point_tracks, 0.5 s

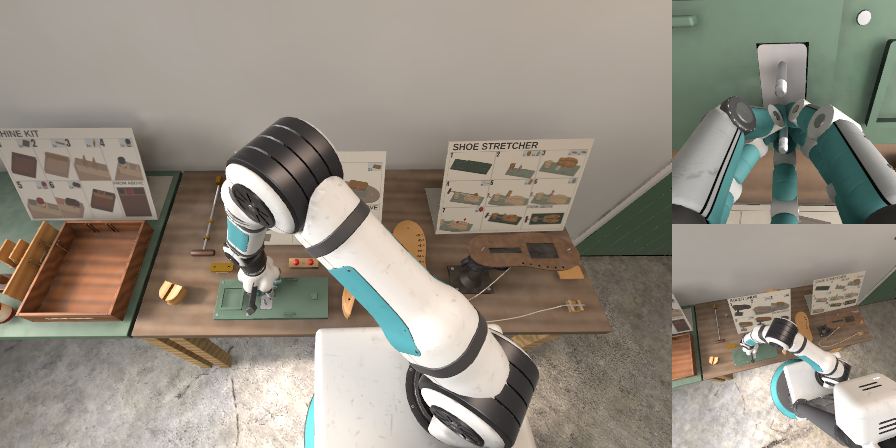R -198 185 929, 2 54 84, -57 -68 45, 0, tips 0 -6 145, 7 0 147, 4 8 148, -5 8 148, -8 -1 148. Base. Camera 917, 0 -54 -84
0: (256.3, 270.2, 0.828)
1: (267.4, 290.5, 0.924)
2: (264.0, 285.0, 0.934)
3: (0.000, -0.006, 0.145)
4: (0.007, 0.000, 0.147)
5: (0.004, 0.008, 0.148)
6: (-0.005, 0.008, 0.148)
7: (-0.008, -0.001, 0.148)
base: (0.000, 0.000, 0.000)

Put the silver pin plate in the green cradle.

0: (256.4, 270.4, 0.829)
1: (268.5, 292.3, 0.922)
2: (263.1, 283.7, 0.937)
3: (0.000, -0.014, 0.145)
4: (0.016, -0.004, 0.147)
5: (0.008, 0.014, 0.148)
6: (-0.011, 0.015, 0.147)
7: (-0.016, -0.004, 0.147)
